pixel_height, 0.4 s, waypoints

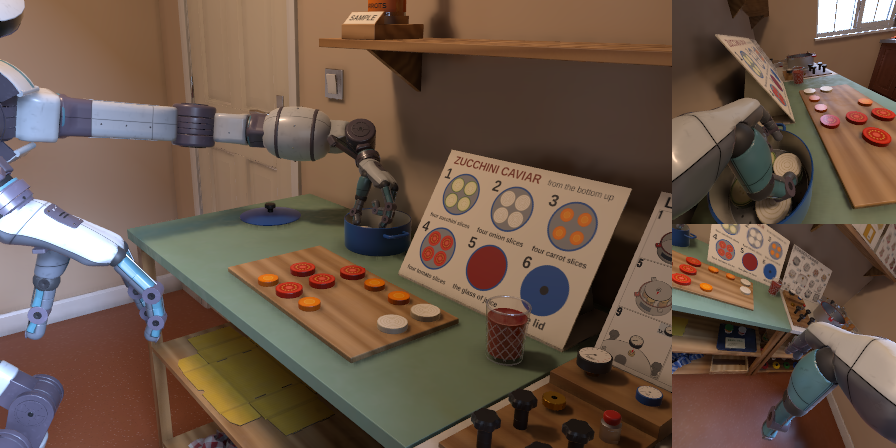R -301 357 686, 0 100 0, 100 0 9, 119, tips 21 -14 152, 30 130 154, 6 130 155. L 80 473 1433, -23 89 -39, -70 13 70, 40, tips 21 -17 147, 21 -101 148, 8 -54 93. Base. Camera 543, 0 32 95, 100 0 0

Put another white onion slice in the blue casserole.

R094323186 L371208118506492499502t500502501i500501500m500500500
